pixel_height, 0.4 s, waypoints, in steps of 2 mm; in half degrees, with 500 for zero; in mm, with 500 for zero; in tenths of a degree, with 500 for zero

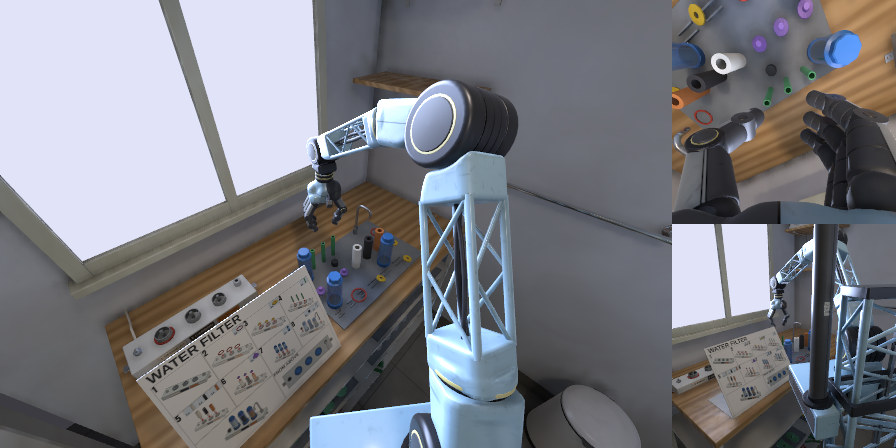R -43 598 735, -2 100 -1, -99 -2 -17, 53, tips 0 -39 176, 30 37 178, 0 37 178, -30 37 178. Base. Camera 1636, 0 64 77, 100 0 0

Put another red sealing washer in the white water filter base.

R356203526500523500499t500500500i500500500m500500500r500500500 B500500500
